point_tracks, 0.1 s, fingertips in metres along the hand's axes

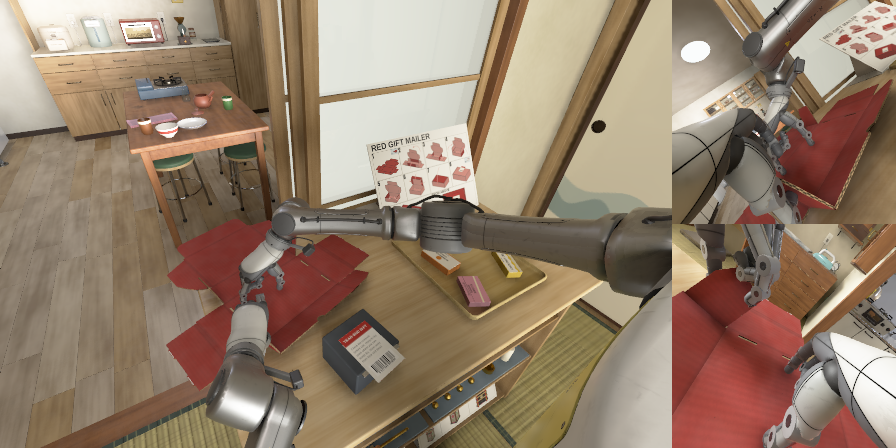R -189 182 830, -2 79 61, -85 30 -43, 55, tips 11 2 134, 16 99 136, 7 47 81, -11 43 72. L -160 220 700, -10 35 93, 12 93 -34, 32, tips 14 -15 123, 17 -79 124, 6 -47 81, -11 -44 71. Base. Camera 667, 1 -80 -60
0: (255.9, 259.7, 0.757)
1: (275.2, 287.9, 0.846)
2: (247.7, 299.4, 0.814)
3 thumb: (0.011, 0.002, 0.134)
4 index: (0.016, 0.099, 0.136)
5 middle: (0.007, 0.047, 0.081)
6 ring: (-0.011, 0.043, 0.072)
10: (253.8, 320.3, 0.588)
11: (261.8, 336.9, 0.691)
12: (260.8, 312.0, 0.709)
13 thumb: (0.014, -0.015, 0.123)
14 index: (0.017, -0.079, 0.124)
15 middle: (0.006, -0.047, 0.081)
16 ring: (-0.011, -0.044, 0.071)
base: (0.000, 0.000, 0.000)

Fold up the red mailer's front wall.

0: (257.2, 262.9, 0.763)
1: (275.8, 291.0, 0.851)
2: (249.6, 302.0, 0.820)
3 thumb: (0.011, 0.006, 0.135)
4 index: (0.016, 0.102, 0.136)
5 middle: (0.006, 0.047, 0.080)
6 ring: (-0.011, 0.043, 0.071)
10: (255.4, 301.7, 0.615)
11: (264.8, 316.7, 0.720)
12: (265.2, 300.5, 0.733)
13 thumb: (0.017, -0.032, 0.120)
16 ring: (-0.010, -0.043, 0.071)
